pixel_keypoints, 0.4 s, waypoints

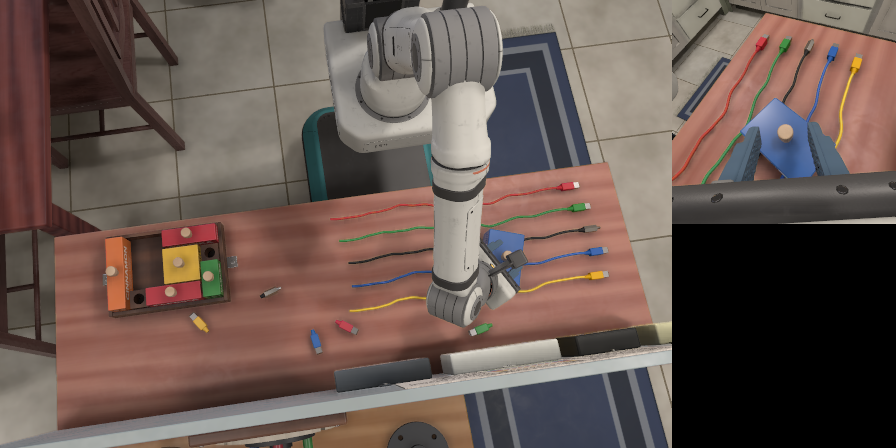R 315 62 1010, 59 -24 77, 58 79 -20, 45. Camera 1099, 0 -24 -97

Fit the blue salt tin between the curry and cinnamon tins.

R643576522
